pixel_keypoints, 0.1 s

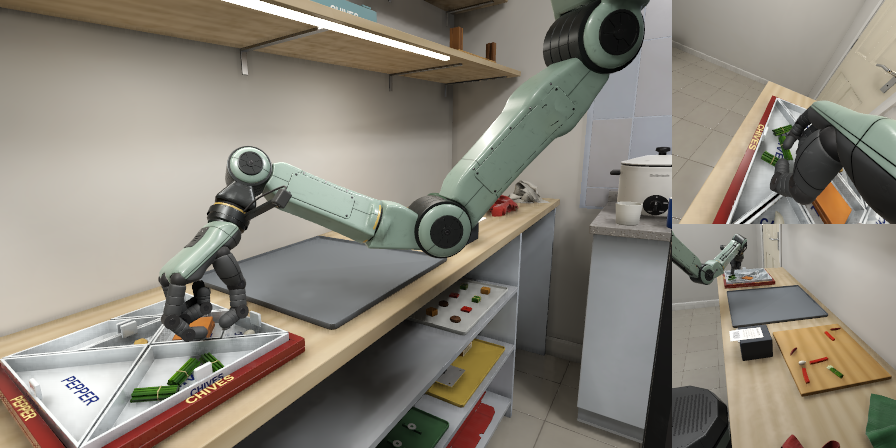R -176 159 573, 20 98 3, -73 17 -66, 9, tips 22 35 129, 24 74 131, 8 53 82, -13 50 72. Base. Camera 333, -4 -98 -21

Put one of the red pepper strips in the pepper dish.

R368520568394629569373640567t500497500i499506500m500500506r500499506 B500500500
